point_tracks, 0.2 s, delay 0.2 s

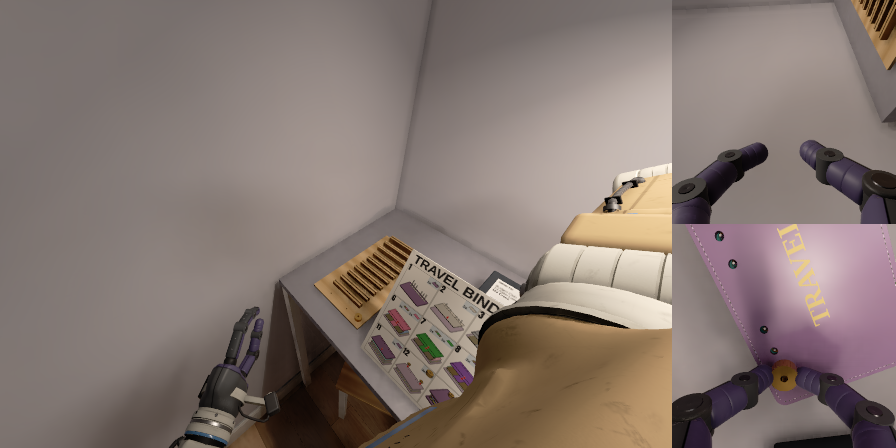R 617 278 616, 1 77 63, -87 32 -37, 14, tips 0 -15 146, 0 15 146. L -151 182 476, 14 -62 77, 0 78 63, 24, tips 0 20 146, 0 -20 146. Base. Head -40 39. Camera 671, 0 -78 -63
0: (622.3, 309.2, 0.540)
1: (591.1, 333.3, 0.623)
2: (584.1, 340.0, 0.610)
3: (0.000, -0.015, 0.146)
4: (0.000, 0.015, 0.146)
10: (224.7, 391.6, 0.384)
11: (257.4, 325.3, 0.490)
12: (252.8, 312.9, 0.462)
13: (0.000, 0.020, 0.146)
14: (0.000, -0.020, 0.146)
base: (0.000, 0.000, 0.000)
head: (-0.701, 0.681)

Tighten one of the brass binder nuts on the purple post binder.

0: (622.1, 309.0, 0.541)
1: (592.5, 338.3, 0.613)
2: (582.3, 334.9, 0.620)
3: (0.000, -0.003, 0.140)
4: (0.000, -0.003, 0.138)
10: (224.7, 391.6, 0.384)
11: (257.4, 325.4, 0.490)
12: (252.8, 312.9, 0.462)
head: (-0.699, 0.681)
